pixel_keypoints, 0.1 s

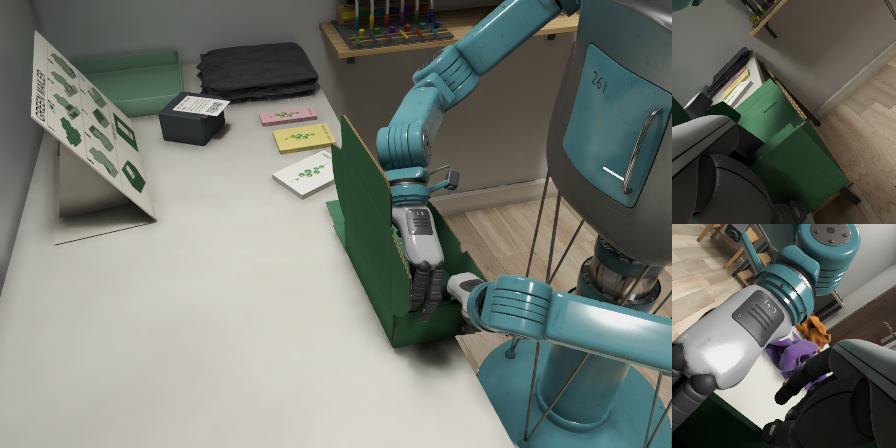R 115 110 858, -10 88 46, 18 47 -86, 6, tips 16 44 124, 21 80 125, 4 51 125. L 195 158 920, -4 69 73, 31 70 -64, 4, tips 16 -41 122, 21 -59 124, 4 -60 122. Base. Camera 722, -1 -78 -62

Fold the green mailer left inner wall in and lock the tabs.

R591503500575605498579618502t499499501i500495500m500500500 L639581502626659503621644500t502484494i498515493m501510494 B500500500
